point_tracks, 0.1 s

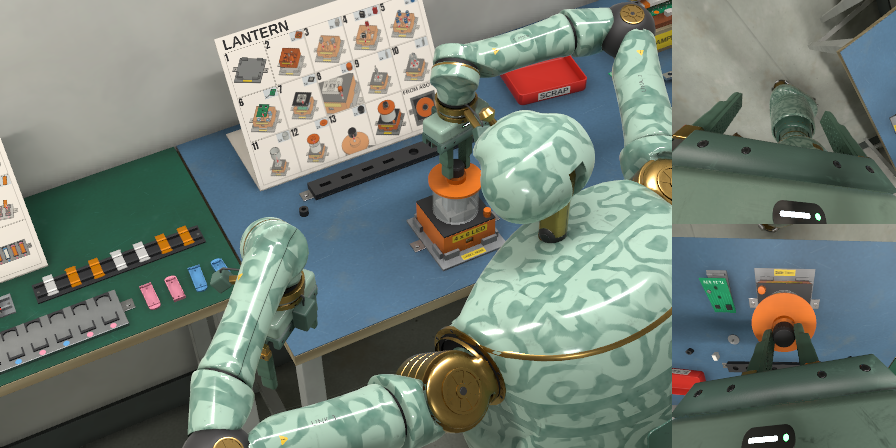R 207 -101 1933, 7 71 71, -78 48 -40, 29. L -66 180 1605, 7 70 71, 46 -65 60, 110. Base. Camera 1471, -7 -71 -71
0: (455.1, 110.6, 1.848)
1: (465.1, 158.1, 1.943)
2: (444.5, 171.1, 1.923)
10: (280.2, 293.2, 1.520)
11: (310.4, 316.5, 1.644)
12: (266.8, 382.0, 1.565)
base: (0.000, 0.000, 0.000)

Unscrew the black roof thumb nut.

0: (455.1, 111.4, 1.850)
1: (464.1, 159.0, 1.944)
2: (445.8, 171.9, 1.924)
10: (280.2, 293.1, 1.520)
11: (310.3, 316.4, 1.644)
12: (266.8, 381.9, 1.566)
